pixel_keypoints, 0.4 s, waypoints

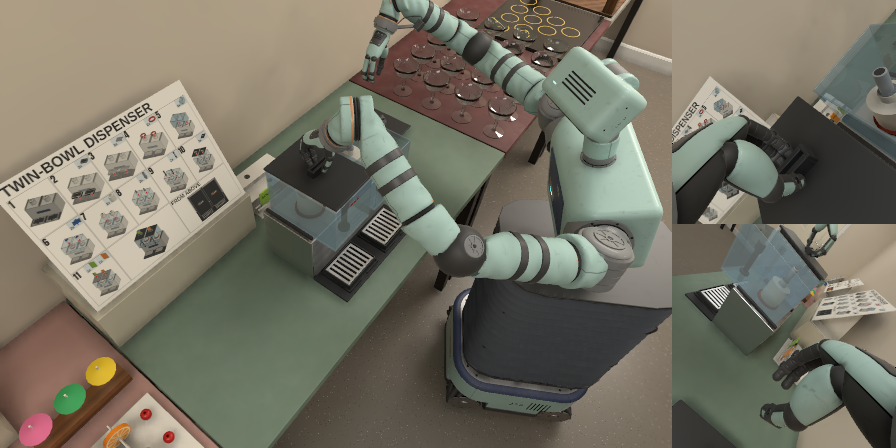R 106 -409 1303, -1 62 78, -61 61 -50, 27, tips 12 20 104, 20 59 106, 5 59 105. L -37 -122 990, -3 64 77, 78 49 -38, 13, tips 14 -26 104, 20 -51 105, 6 -51 105. Base. Camera 1807, 1 -62 -78

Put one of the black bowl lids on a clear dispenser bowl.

R541216500t500500500i500500500m500500500 L481347506485419508477412503t501484494i499508497m499509496 B500500500
